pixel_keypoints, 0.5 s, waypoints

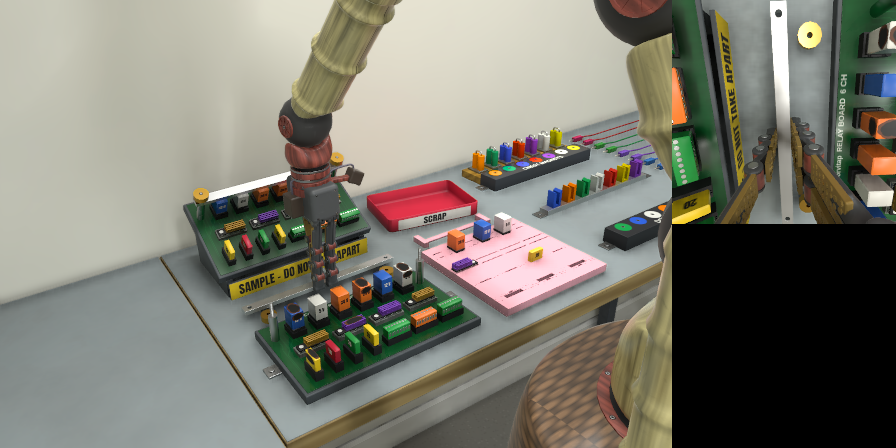R -27 87 1050, 7 89 45, 51 35 -78, 17. Base. Camera 589, -6 -89 -46

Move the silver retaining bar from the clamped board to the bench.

R479489504477570511492590497 B500500500
